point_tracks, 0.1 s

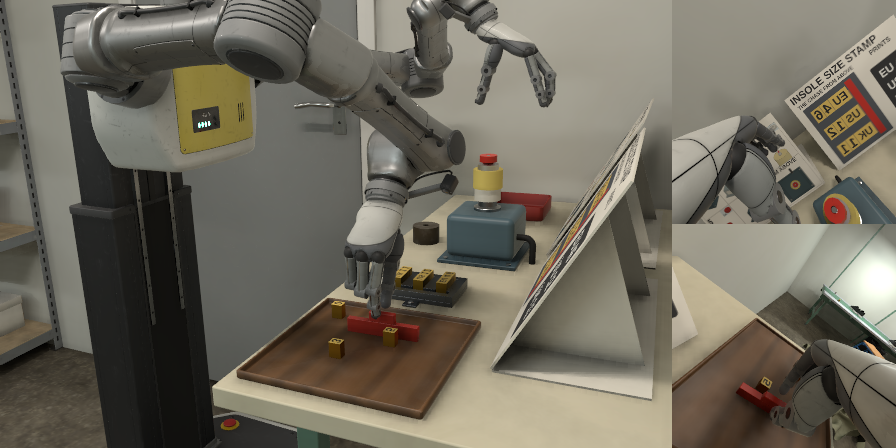R 65 116 965, 4 96 28, -46 27 -85, 9, tips 16 33 134, 16 69 136, 7 47 80, -11 44 71. L 327 -234 1239, 4 96 28, -88 -10 46, 104, tips 9 10 133, 25 -112 135, 6 -113 135, -11 -113 131. Base. Camera 435, -4 -96 -28
0: (378.2, 223.7, 0.931)
1: (383.7, 299.1, 0.977)
2: (375.8, 306.3, 0.953)
3: (0.016, 0.033, 0.134)
4: (0.016, 0.069, 0.136)
5: (0.007, 0.047, 0.080)
6: (-0.011, 0.044, 0.071)
10: (512.4, 31.1, 1.205)
11: (477.6, 97.4, 1.267)
12: (544.0, 98.2, 1.210)
13: (0.009, 0.010, 0.133)
14: (0.025, -0.112, 0.135)
15: (0.006, -0.113, 0.135)
16: (-0.011, -0.113, 0.131)
base: (0.000, 0.000, 0.000)

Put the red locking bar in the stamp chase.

0: (378.5, 229.7, 0.934)
1: (384.0, 304.9, 0.979)
2: (376.6, 311.8, 0.956)
3: (0.016, 0.034, 0.134)
4: (0.016, 0.066, 0.136)
5: (0.007, 0.046, 0.080)
10: (512.2, 31.0, 1.206)
11: (477.5, 97.4, 1.267)
12: (543.9, 98.1, 1.210)
